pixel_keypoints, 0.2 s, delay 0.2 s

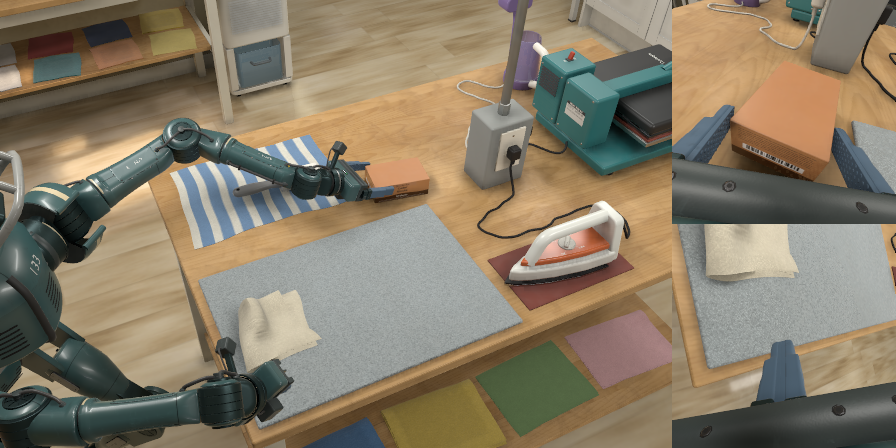R -94 282 1193, 35 10 93, 71 -68 -20, 0. L 100 -113 1685, 81 -9 58, 51 61 -61, 97. Camera 1129, -2 -72 -69

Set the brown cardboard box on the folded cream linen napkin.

R414753500441746500451732499 L499437498550450501525413497
